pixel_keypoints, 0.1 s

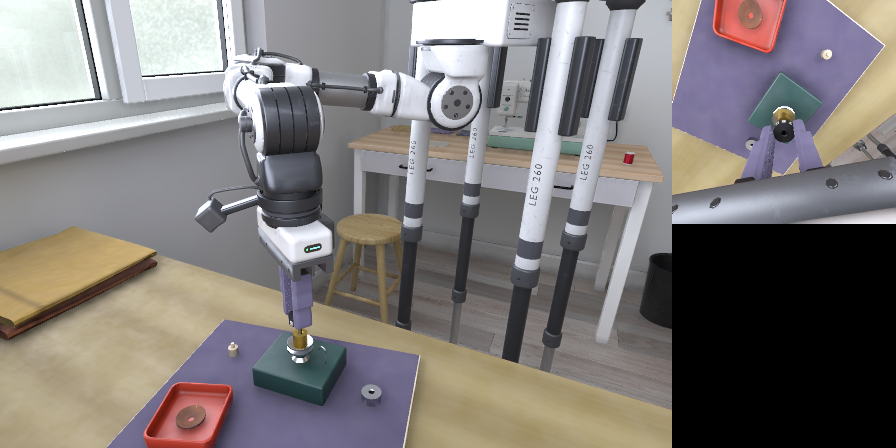R -47 103 515, 2 92 39, -45 -34 83, 23. Camera 399, 0 -92 -38

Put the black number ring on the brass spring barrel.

R456497506467646509455622501
